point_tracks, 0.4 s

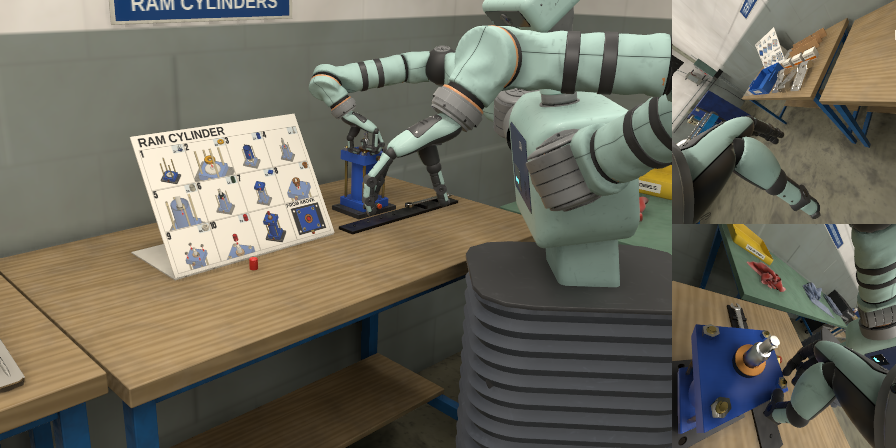R 72 -169 1761, -2 94 33, 97 10 -24, 12, tips 14 22 90, 15 56 91, 5 36 61. L 90 -28 896, -1 94 33, 96 -7 25, 81, tips 13 10 103, 18 -89 104, 3 -90 105. Base. Camera 576, 1 -94 -33
0: (365.3, 106.7, 1.722)
1: (357.6, 154.4, 1.765)
2: (370.1, 155.4, 1.757)
3: (0.014, 0.022, 0.090)
4: (0.015, 0.056, 0.091)
5: (0.005, 0.036, 0.061)
10: (410.8, 105.4, 0.856)
11: (443.1, 197.8, 0.908)
12: (368.2, 203.1, 0.883)
13: (0.013, 0.010, 0.103)
14: (0.018, -0.089, 0.104)
15: (0.003, -0.090, 0.105)
base: (0.000, 0.000, 0.000)

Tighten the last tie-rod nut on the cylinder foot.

0: (365.2, 106.8, 1.722)
1: (360.4, 155.5, 1.757)
2: (367.5, 154.8, 1.765)
3: (0.015, 0.028, 0.089)
4: (0.015, 0.051, 0.090)
5: (0.005, 0.036, 0.062)
10: (410.6, 105.6, 0.856)
11: (442.9, 198.1, 0.908)
12: (368.0, 203.4, 0.883)
